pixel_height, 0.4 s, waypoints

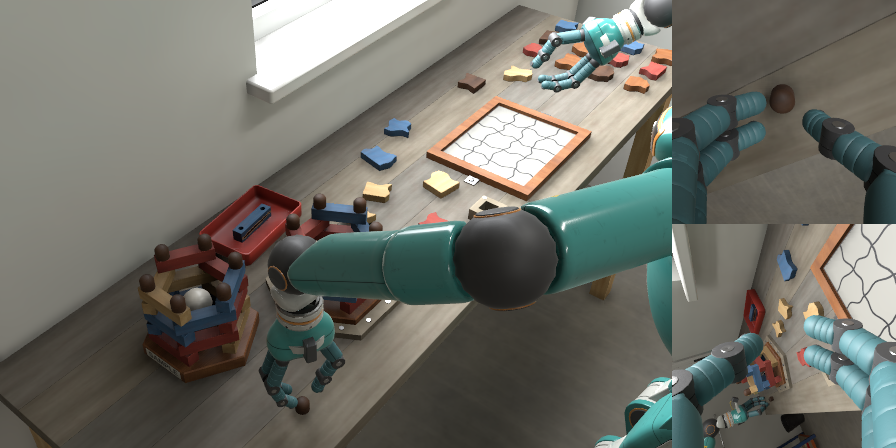R 386 727 1297, -86 51 -7, 51 86 5, 28, tips 0 -23 146, 12 22 147, -12 22 147. L -50 876 679, -1 100 -1, 93 1 37, 25, tips 0 22 145, 12 -20 146, -12 -20 147. Base. Camera 924, 0 65 76, 100 0 0

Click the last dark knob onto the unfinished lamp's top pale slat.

R542071196500500500500t500500500i500500500m500500500 L304400017500500500491t500495500i500506500m500506500 B500500500
